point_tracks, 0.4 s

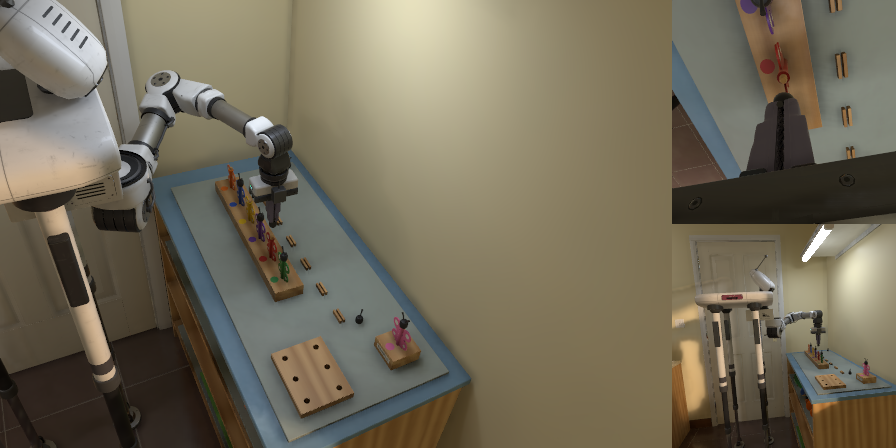R -161 -20 1412, -9 75 65, 89 -23 39, 3. Base. Camera 1117, 9 -75 -66
0: (272.8, 177.1, 1.333)
1: (267.6, 216.1, 1.407)
2: (276.1, 214.1, 1.416)
base: (0.000, 0.000, 0.000)

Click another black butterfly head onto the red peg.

0: (271.9, 182.7, 1.347)
1: (267.5, 220.8, 1.422)
2: (274.8, 219.0, 1.430)
